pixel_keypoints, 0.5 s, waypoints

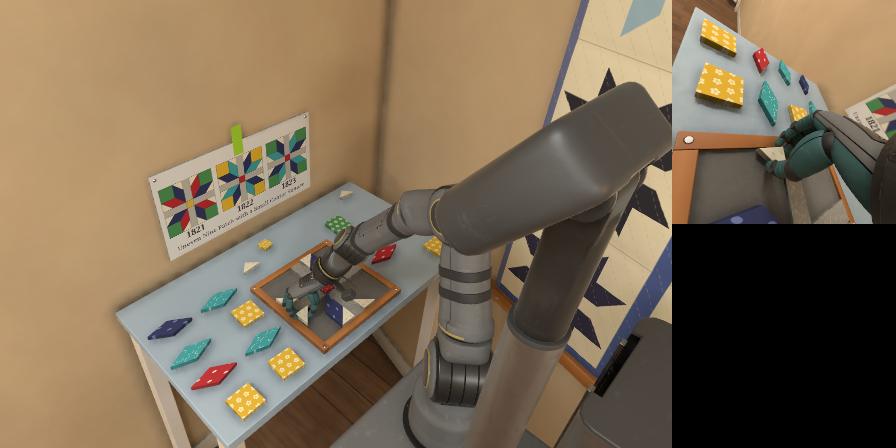R -75 199 1099, -2 78 62, -100 1 -3, 20, tips 13 22 105, 18 55 105, 3 55 106. Base. Camera 1691, 1 -78 -63

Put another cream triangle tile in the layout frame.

R464574500477631500455632500t500495500i500505500m500507500 B500500500
